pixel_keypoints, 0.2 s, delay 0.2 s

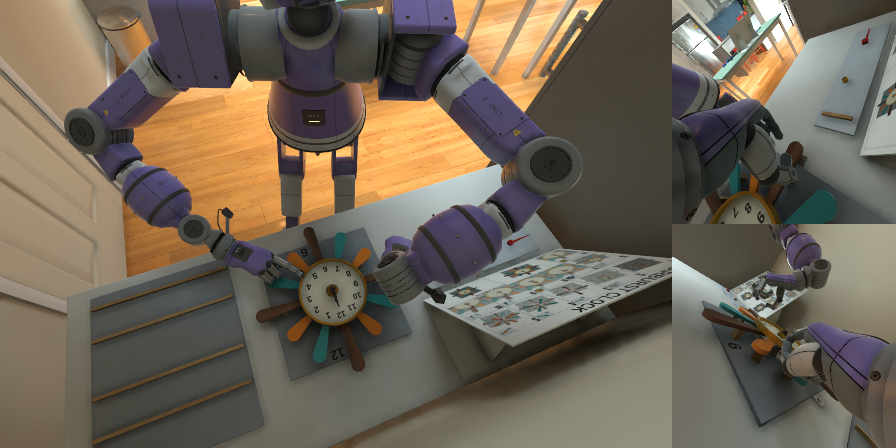R -141 128 799, 45 60 66, 79 7 -61, 0, tips 33 78 95, 29 109 122, 5 40 64, -10 37 58. L 145 103 766, -3 48 88, -28 84 -47, 14, tips 18 -26 106, 17 -68 108, 6 -43 74, -10 -40 66. Base. Camera 785, 3 -48 -88

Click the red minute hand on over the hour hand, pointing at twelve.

R416537504441576506447578507t500500500i500505499m500500500r500500500 L618517546603560539599537542t500500500i500499501m500500500r500500500 B500500500
